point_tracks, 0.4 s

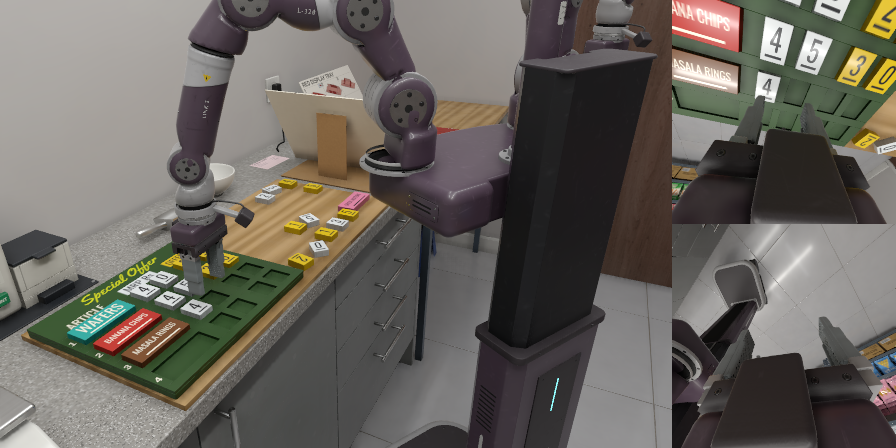R 612 -304 1203, 2 90 45, 85 -25 47, 94. L -235 100 934, 2 90 44, 38 -41 83, 53. Base. Camera 1493, -2 -90 -44
0: (607.1, 39.6, 1.150)
1: (580.7, 96.8, 1.176)
2: (610.4, 90.4, 1.230)
10: (196.9, 218.4, 0.881)
11: (217.1, 268.0, 0.964)
12: (193.6, 288.2, 0.904)
base: (0.000, 0.000, 0.000)

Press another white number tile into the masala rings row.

0: (607.0, 39.6, 1.150)
1: (580.6, 96.7, 1.177)
2: (610.3, 90.5, 1.230)
10: (245.4, 197.1, 0.950)
11: (256.2, 244.6, 1.036)
12: (246.0, 263.0, 0.971)
